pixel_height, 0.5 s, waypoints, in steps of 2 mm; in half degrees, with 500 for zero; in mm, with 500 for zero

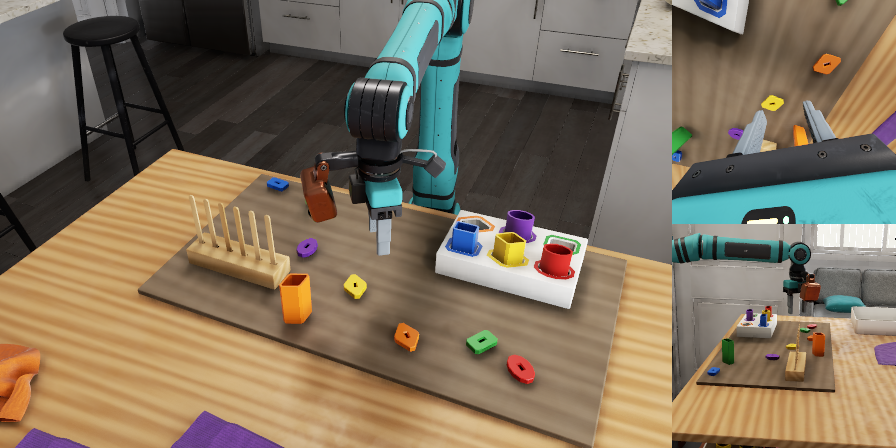R 48 623 820, 0 100 0, 15 0 -99, 52. Camera 1652, -2 59 81, 100 4 0

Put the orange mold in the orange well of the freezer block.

R292270493500458500500
